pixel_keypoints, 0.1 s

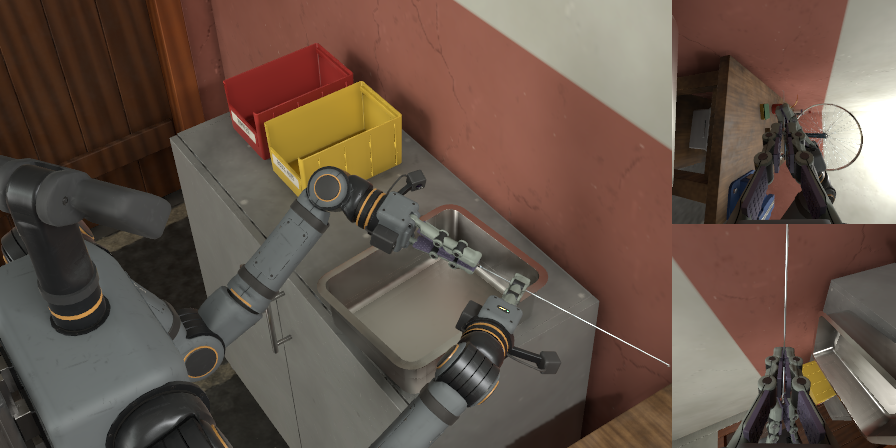R 264 92 1513, 42 -44 79, -27 77 57, 0. L 192 52 1533, 87 46 -21, 10 -56 -82, 6. Camera 1382, -8 -73 -68

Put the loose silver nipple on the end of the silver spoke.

R655657500682585500677600500 L558496500629549499629554501
